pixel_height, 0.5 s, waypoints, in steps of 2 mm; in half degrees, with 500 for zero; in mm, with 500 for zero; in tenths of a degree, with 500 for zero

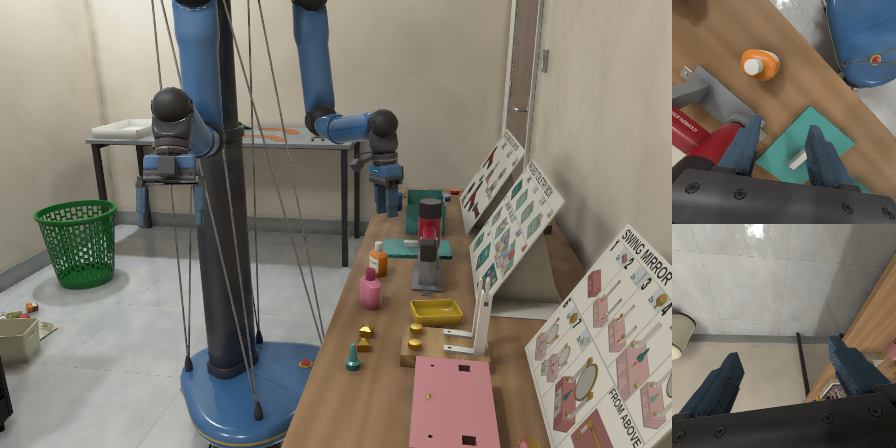R -314 322 1006, 2 90 -44, 100 2 9, 94. L 128 429 1405, 5 99 -9, -38 10 92, 50. Base. Camera 1336, 0 31 95, 100 1 0

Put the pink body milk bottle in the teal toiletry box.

R169222506501500500500 L386210454501500500500 B552384435
